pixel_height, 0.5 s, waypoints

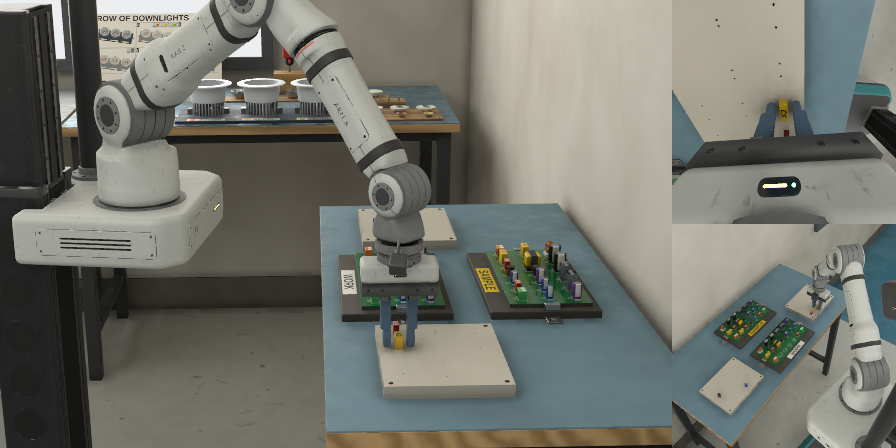R 88 646 1529, 0 100 0, -100 0 -2, 24. Base. Camera 680, 0 29 96, 100 1 0

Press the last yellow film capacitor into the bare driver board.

R398336034500500500477 B500500500
